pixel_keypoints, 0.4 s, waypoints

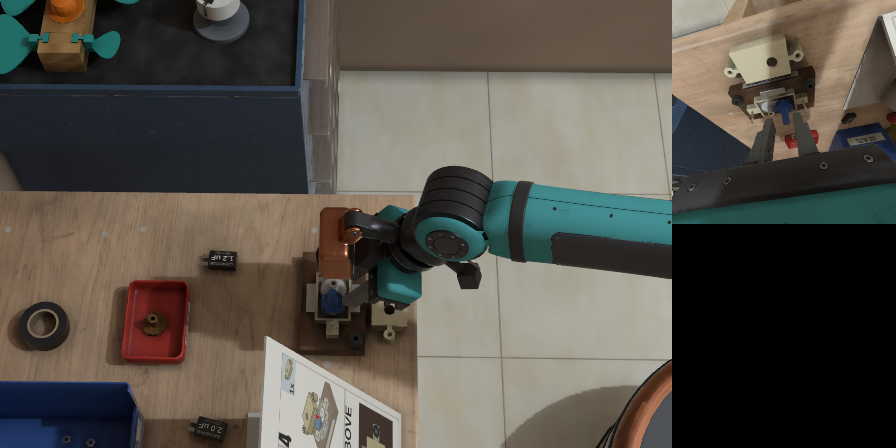R 22 77 1395, -49 40 78, -2 89 -46, 26. Camera 1363, -2 -46 -89

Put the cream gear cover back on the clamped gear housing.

R620535509565535517566643499
